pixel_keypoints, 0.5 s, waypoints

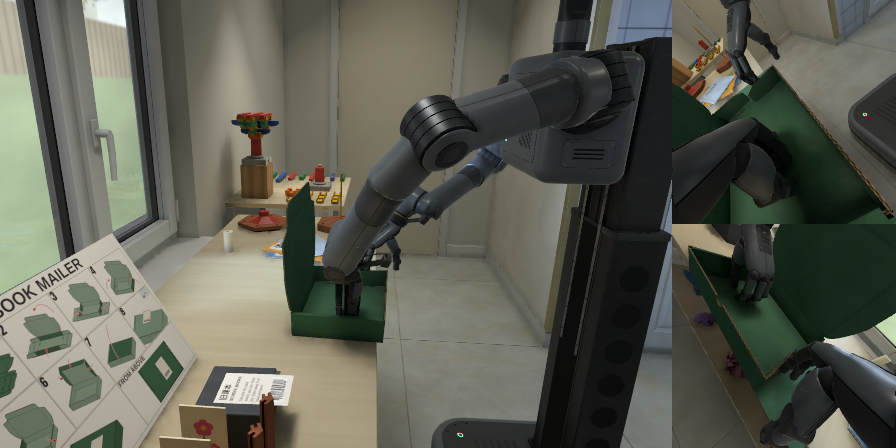R 129 128 1307, 7 95 31, -95 16 -27, 74, tips 17 1 123, 28 92 125, 6 93 124, -17 93 121. L 37 217 1084, -3 99 10, -6 10 -99, 20, tips 17 -28 124, 25 -65 124, 6 -65 124, -14 -65 121. Base. Camera 1242, 1 -96 -29

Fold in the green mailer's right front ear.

R553515458572572460538582458t500500500i501501500m500500500r500500500 L516568501514648495515638503t500500500i502483502m500500500r500500499 B500500500
